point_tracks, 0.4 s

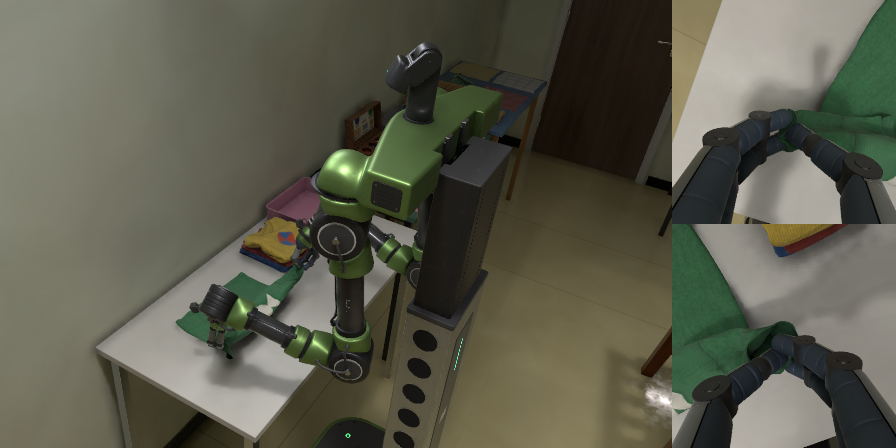R -108 130 1993, -22 76 61, 81 -20 55, 0, tips 0 -5 145, 12 -1 146, -12 7 148. L -321 319 1678, -22 76 61, 16 -59 79, 0, tips 0 10 145, 12 -2 147, -12 -3 146. Base. Camera 1328, 8 -83 -55
0: (308.9, 235.4, 1.920)
1: (298.9, 264.1, 1.988)
2: (304.2, 262.6, 1.999)
3: (0.000, -0.005, 0.145)
4: (0.012, -0.001, 0.146)
5: (-0.012, 0.007, 0.148)
10: (221.8, 310.7, 1.605)
11: (218.0, 337.9, 1.686)
12: (215.7, 343.4, 1.670)
13: (0.000, 0.010, 0.145)
14: (0.012, -0.002, 0.147)
15: (-0.012, -0.003, 0.146)
base: (0.000, 0.000, 0.000)

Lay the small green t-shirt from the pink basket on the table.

0: (318.9, 251.0, 1.929)
1: (310.8, 280.5, 1.993)
2: (316.0, 278.6, 2.005)
3: (0.000, 0.004, 0.140)
4: (0.012, -0.007, 0.142)
5: (-0.012, -0.004, 0.143)
10: (234.3, 329.3, 1.613)
11: (232.5, 357.0, 1.692)
12: (230.1, 362.4, 1.676)
13: (0.000, -0.013, 0.133)
14: (0.012, 0.016, 0.137)
15: (-0.012, 0.013, 0.138)
